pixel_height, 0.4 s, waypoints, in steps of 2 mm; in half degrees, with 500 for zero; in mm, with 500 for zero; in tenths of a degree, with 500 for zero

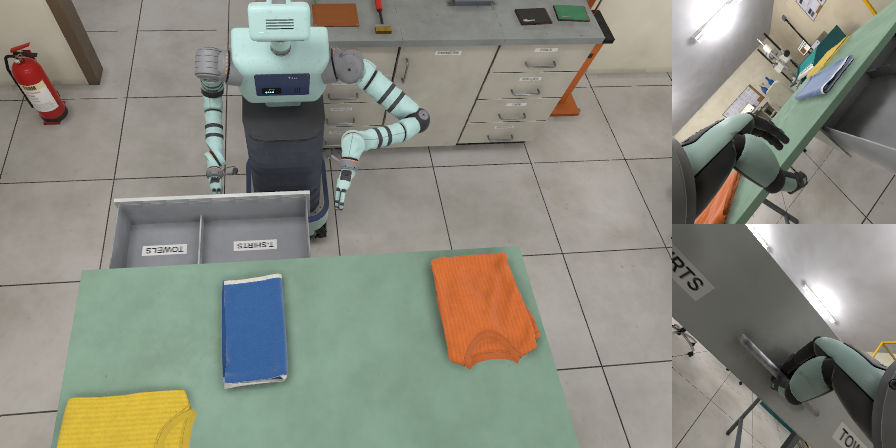R -353 1624 977, 7 64 -76, 7 -77 -64, 0, tips 13 35 102, 17 40 104, 4 36 104. L 95 1391 866, -6 91 -42, 14 42 90, 44, tips 13 -11 104, 17 -68 105, 3 -68 105. Base. Camera 2289, 5 87 49, 100 -6 0

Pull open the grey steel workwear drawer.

R218187334500500500500t505529482i498478486m501491494 L338201450500500500501t500500500i500500500m500501500 B500500500
